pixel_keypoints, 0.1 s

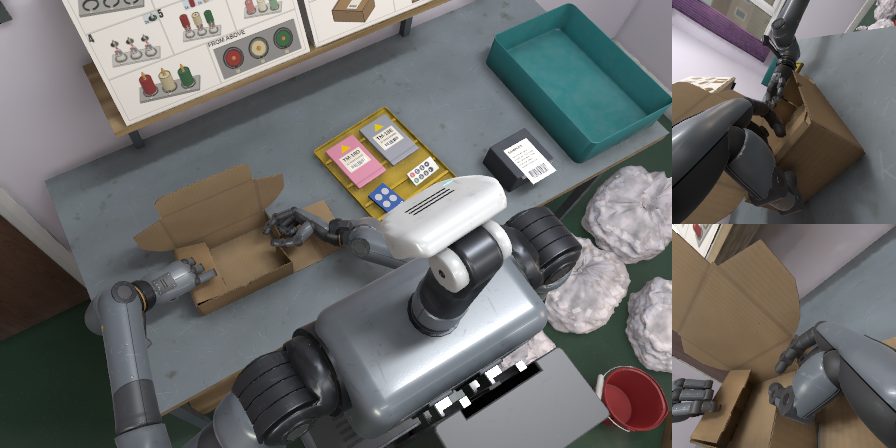R -147 32 1234, -87 48 -8, -46 -76 46, 7, tips 21 31 119, 25 64 123, 6 45 63, -14 43 56. L -315 123 1187, 8 -2 100, -85 53 8, 29, tips 17 -15 109, 27 -77 110, 6 -44 75, -13 -40 67. Base. Camera 1189, 3 -44 -90

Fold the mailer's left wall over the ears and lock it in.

R481485505439531503434513506t497498500i500502500m500500500r500500500 L350588508352588504369575511t500497500i499503499m500500497r500500498 B500500500
